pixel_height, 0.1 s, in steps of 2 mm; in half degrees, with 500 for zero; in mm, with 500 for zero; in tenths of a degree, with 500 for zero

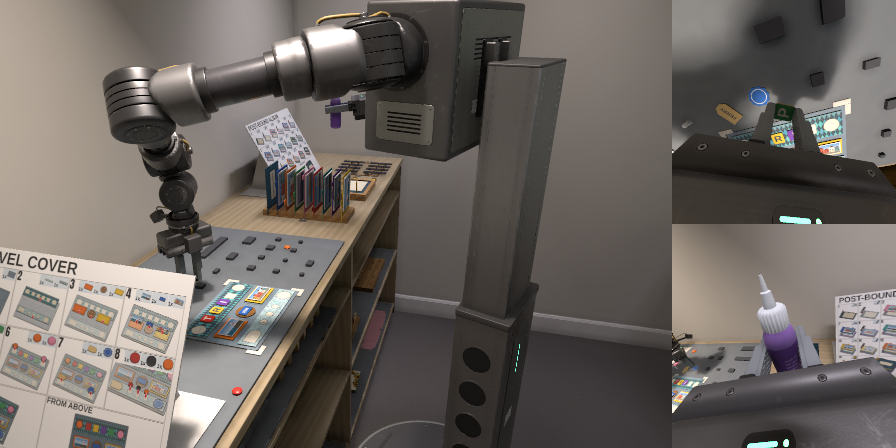R -23 252 1572, -99 14 2, 1 0 100, 32. L -334 538 997, 0 100 0, 71 0 70, 25. Base. Camera 1467, 0 38 93, 100 0 0

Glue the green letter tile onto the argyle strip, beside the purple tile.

R328108607500500500468 L202275465500539500496 B500500500
